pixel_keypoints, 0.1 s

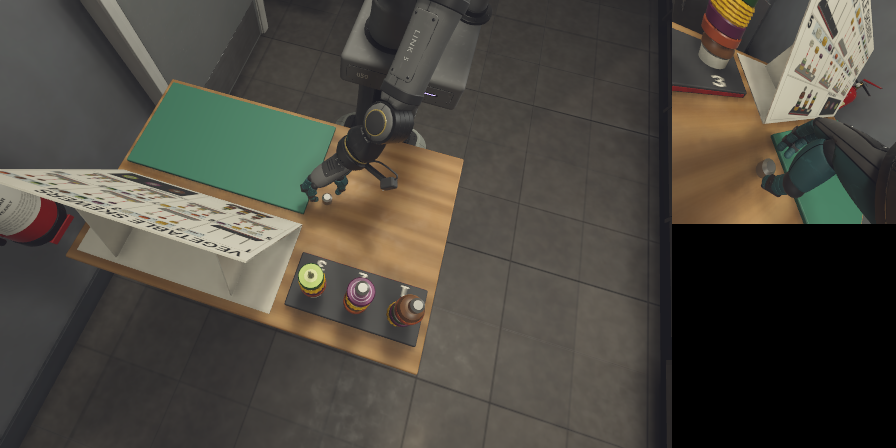R -19 -63 713, -1 34 94, -97 21 -9, 36, tips 13 15 105, 18 64 105, 3 64 105. Base. Camera 690, 1 -34 -94

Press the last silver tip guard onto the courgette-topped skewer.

R490418529501455524480462525t500506500i500495500m500495500 B500500500
